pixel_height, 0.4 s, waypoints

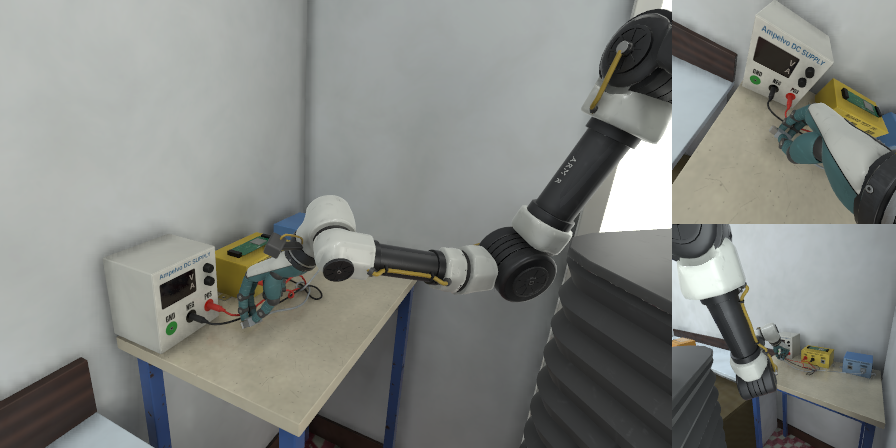R -113 395 608, -10 99 -14, -82 0 58, 6, tips 19 57 117, 22 80 127, 3 76 127, -10 41 57, -21 41 52. Camera 442, 1 33 94, 100 -4 0

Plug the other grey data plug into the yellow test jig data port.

R273293076473527495494t502511493i499491500m500495499r499501499l500501499
